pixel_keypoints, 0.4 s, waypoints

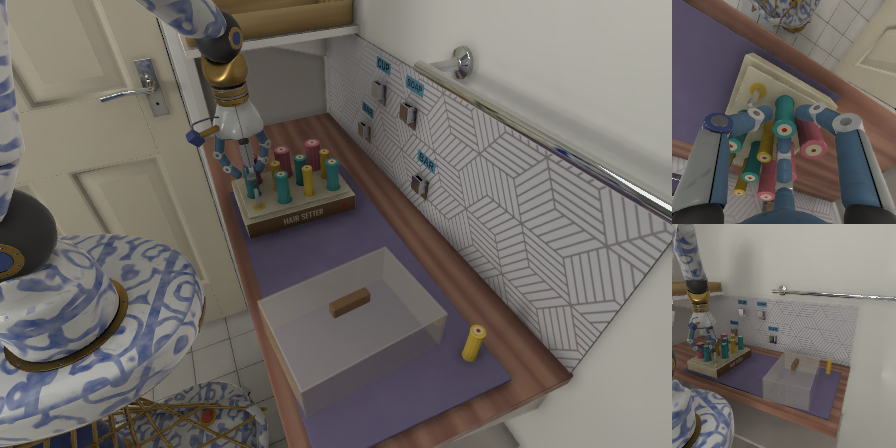R -174 -102 751, 4 75 66, -36 -60 71, 32, tips 0 -23 146, 21 12 146, -21 13 146. Base. Camera 523, -3 -75 -66

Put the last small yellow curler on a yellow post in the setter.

R402313450418416453412393460t500498500i501500500m500500500 B500500500
